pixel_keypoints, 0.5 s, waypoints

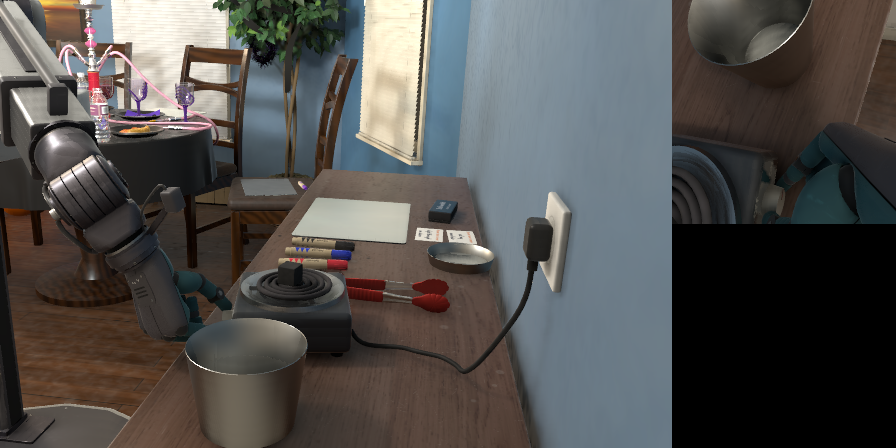R -147 124 838, 61 31 73, 1 92 -40, 5, tips 14 29 122, 15 65 123, 7 33 70, -8 29 64, -17 31 57. Camera 404, 3 -96 -29

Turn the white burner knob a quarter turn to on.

R310610500387619503386662497t501492500i500511500m500501506r499499506l500499506
